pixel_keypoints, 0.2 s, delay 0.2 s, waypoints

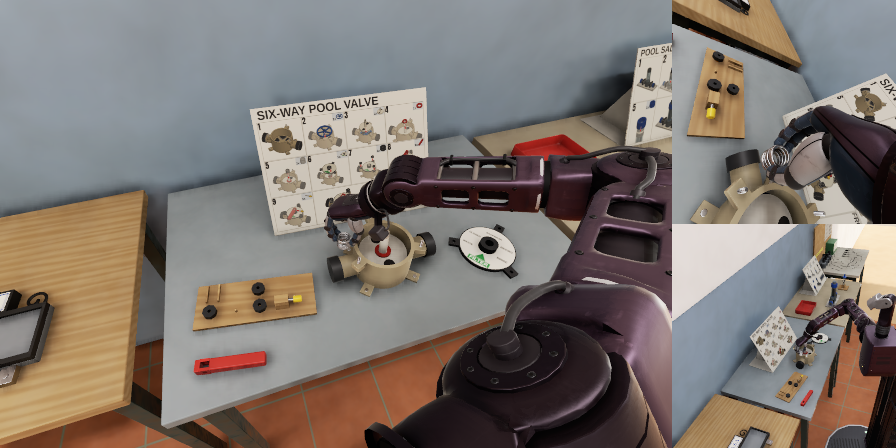R 15 27 650, 0 67 75, -88 -36 32, 22, tips 13 21 104, 20 55 105, 5 55 105, -9 34 48, -18 34 43. Base. Camera 1456, 0 -67 -75

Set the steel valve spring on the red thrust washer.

R558420501556496501544486500t501512497i499492498m500494498r500500500l500500500 B500500500
